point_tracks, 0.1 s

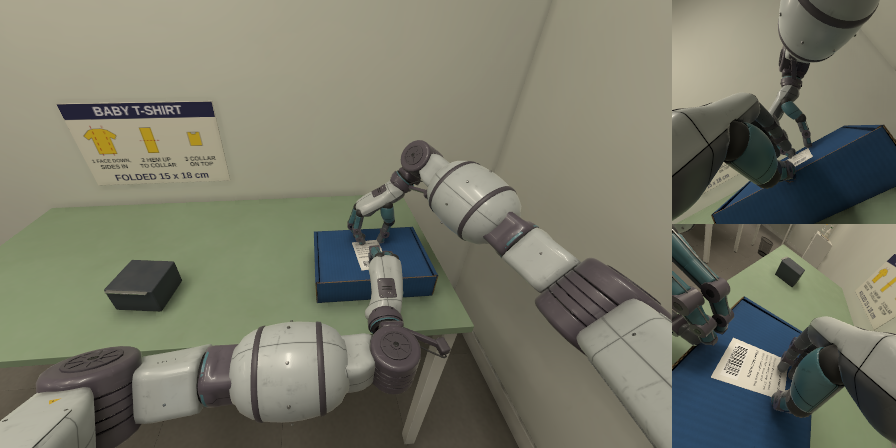R 99 38 831, 0 82 57, -100 1 -2, 32, tips 21 30 154, 30 83 155, 6 81 154. L 107 113 709, -2 2 100, 4 100 -2, 17, tips 21 -39 153, 30 -77 155, 6 -77 155. Base. Head -5 35. Camera 1382, 0 -82 -57
0: (372.9, 200.0, 0.763)
1: (378.7, 236.4, 0.832)
2: (360.7, 236.6, 0.831)
3: (0.021, 0.030, 0.154)
4: (0.030, 0.083, 0.155)
5: (0.006, 0.081, 0.154)
10: (389.1, 277.8, 0.589)
11: (379.4, 277.1, 0.708)
12: (378.8, 261.9, 0.709)
13: (0.021, -0.039, 0.153)
14: (0.030, -0.077, 0.155)
15: (0.006, -0.077, 0.155)
base: (0.000, 0.000, 0.000)
head: (-0.088, 0.609)

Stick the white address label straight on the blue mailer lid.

0: (374.2, 200.8, 0.766)
1: (379.5, 237.1, 0.834)
2: (362.6, 237.1, 0.834)
3: (0.021, 0.033, 0.154)
4: (0.030, 0.082, 0.155)
10: (389.0, 277.6, 0.589)
11: (379.4, 277.0, 0.709)
12: (378.7, 261.9, 0.709)
13: (0.022, -0.039, 0.153)
14: (0.030, -0.076, 0.155)
